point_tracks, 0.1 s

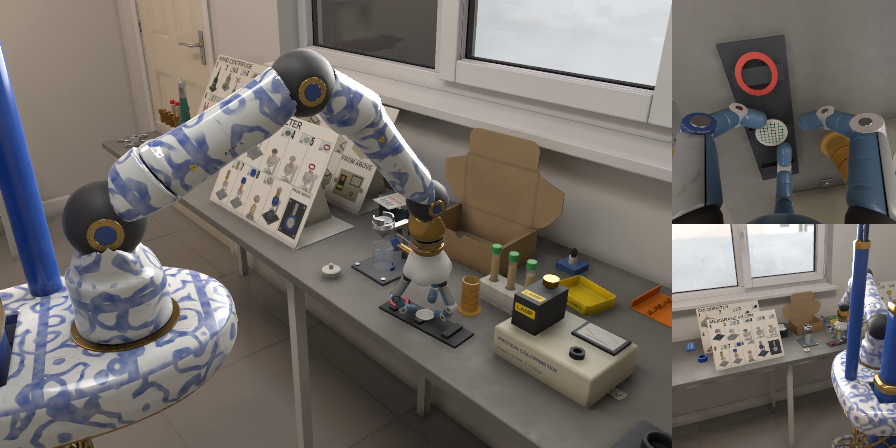R 181 170 1197, 9 84 53, 99 -13 5, 39, tips 0 -30 133, 22 13 133, -23 14 133. Base. Camera 689, -3 -90 -43
0: (426.5, 259.8, 1.133)
1: (412.2, 311.1, 1.195)
2: (441.6, 306.9, 1.198)
3: (0.000, -0.030, 0.133)
4: (0.022, 0.013, 0.133)
5: (-0.023, 0.014, 0.133)
base: (0.000, 0.000, 0.000)

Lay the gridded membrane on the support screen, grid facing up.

0: (426.5, 259.8, 1.133)
1: (413.8, 310.8, 1.196)
2: (440.1, 307.1, 1.198)
3: (0.000, -0.028, 0.132)
4: (0.019, 0.011, 0.132)
5: (-0.020, 0.011, 0.132)
